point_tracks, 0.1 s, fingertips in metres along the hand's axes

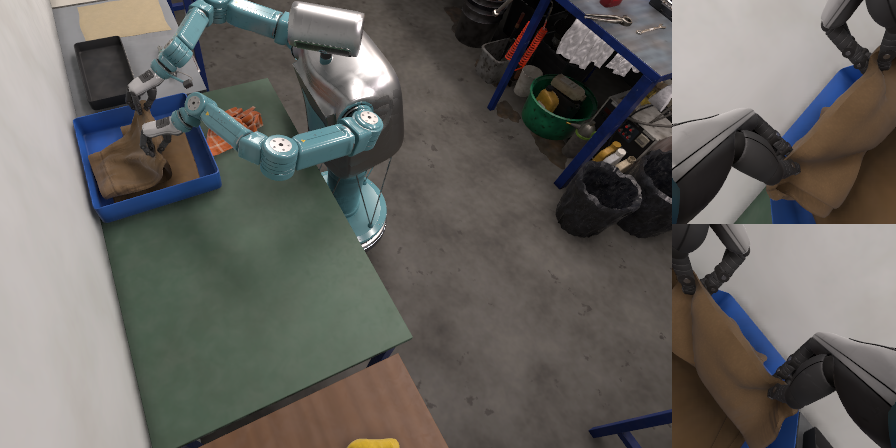R -624 -362 1373, -40 61 69, -71 27 -65, 2, tips 16 31 125, 22 48 125, 2 48 125. L -546 -219 1291, -39 61 69, 88 2 48, 3, tips 16 -32 125, 21 -49 125, 4 -49 126. Base. Camera 1977, 8 -53 -84
0: (142.1, 77.3, 1.290)
1: (142.2, 108.7, 1.380)
2: (135.3, 109.4, 1.365)
3 thumb: (0.016, 0.031, 0.125)
4 index: (0.022, 0.048, 0.125)
5 middle: (0.002, 0.048, 0.125)
10: (156.9, 118.5, 1.208)
11: (156.5, 150.0, 1.296)
12: (148.3, 149.2, 1.286)
13 thumb: (0.016, -0.032, 0.125)
14 index: (0.021, -0.049, 0.125)
15 middle: (0.004, -0.049, 0.126)
base: (0.000, 0.000, 0.000)

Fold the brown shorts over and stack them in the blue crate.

0: (146.9, 80.6, 1.306)
1: (149.4, 111.4, 1.399)
2: (143.2, 112.4, 1.387)
3 thumb: (0.020, 0.068, 0.109)
4 index: (0.018, 0.026, 0.113)
5 middle: (0.005, 0.038, 0.119)
10: (161.8, 121.9, 1.222)
11: (163.7, 152.6, 1.313)
12: (156.6, 152.3, 1.305)
13 thumb: (0.019, -0.066, 0.109)
14 index: (0.018, -0.027, 0.113)
15 middle: (0.005, -0.037, 0.119)
